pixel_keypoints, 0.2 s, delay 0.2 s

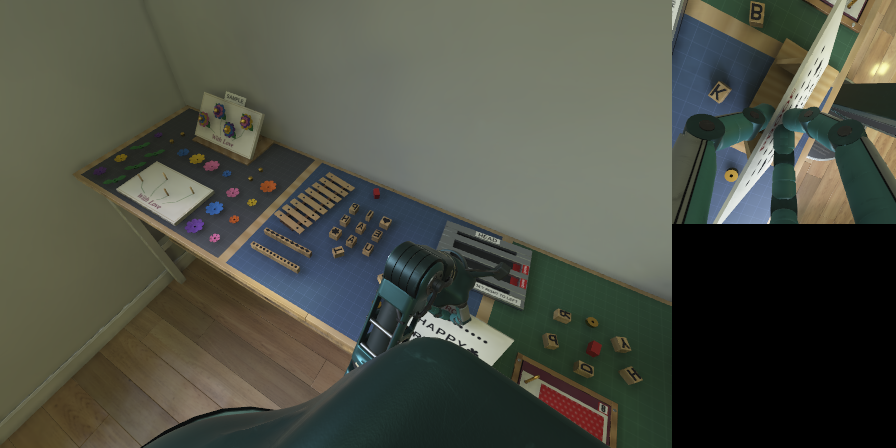R 229 177 614, 35 70 63, -56 69 -45, 6, tips 0 -17 153, 7 4 153, -8 5 153. Base. Head -52 52. Camera 768, 0 -62 -78

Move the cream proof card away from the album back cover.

R606578500619613512608649488t500534477i464479464m538478461
